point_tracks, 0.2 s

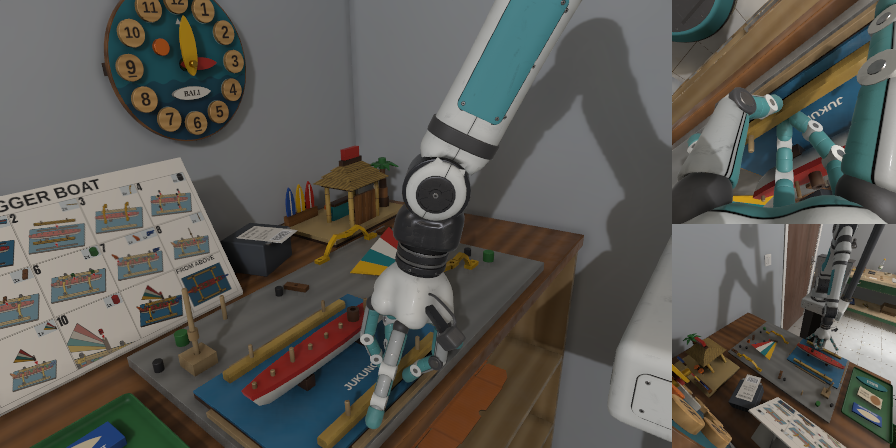R 83 186 594, -11 91 39, -75 -33 57, 14, tips 0 -16 146, 105 -35 136, 8 12 146, -8 12 146, -101 -33 139. Base. Camera 432, -6 -94 -35
0: (414.0, 285.9, 0.547)
1: (408.4, 370.5, 0.584)
2: (387.1, 357.5, 0.604)
3: (0.000, -0.016, 0.146)
4: (0.105, -0.035, 0.136)
5: (0.008, 0.012, 0.146)
6: (-0.008, 0.012, 0.146)
7: (-0.101, -0.033, 0.139)
base: (0.000, 0.000, 0.000)

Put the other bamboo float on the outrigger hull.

0: (414.0, 286.0, 0.547)
1: (408.5, 370.8, 0.584)
2: (386.9, 357.5, 0.604)
3: (0.000, -0.017, 0.146)
4: (0.105, -0.035, 0.137)
5: (0.008, 0.013, 0.146)
6: (-0.008, 0.013, 0.146)
7: (-0.103, -0.033, 0.139)
